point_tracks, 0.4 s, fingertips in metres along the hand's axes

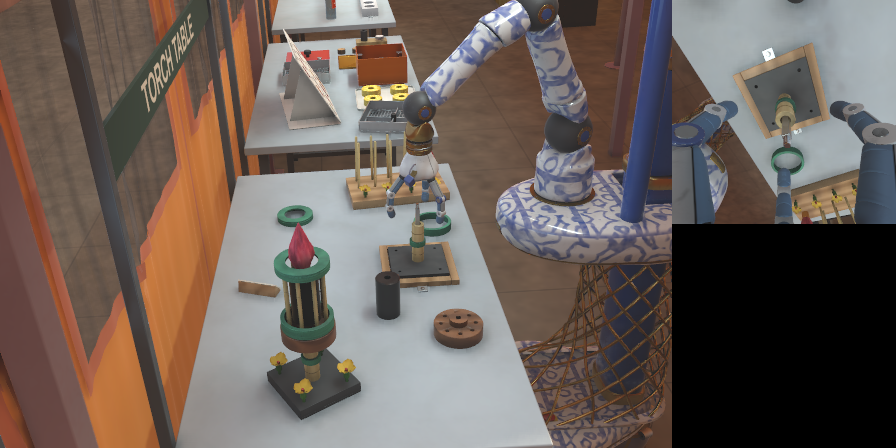R 197 -36 1724, 5 87 49, -65 -34 68, 114, tips 0 -65 147, 56 33 147, -56 32 147. Base. Camera 985, -6 -87 -49
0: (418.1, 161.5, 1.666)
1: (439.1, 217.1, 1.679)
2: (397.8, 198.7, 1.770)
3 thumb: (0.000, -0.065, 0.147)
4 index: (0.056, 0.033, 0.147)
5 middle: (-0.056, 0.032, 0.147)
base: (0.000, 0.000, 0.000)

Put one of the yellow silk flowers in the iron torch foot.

0: (408.9, 137.1, 1.687)
1: (424.0, 190.7, 1.708)
2: (395.0, 176.4, 1.784)
3 thumb: (0.000, -0.056, 0.147)
4 index: (0.040, 0.023, 0.147)
5 middle: (-0.040, 0.023, 0.147)
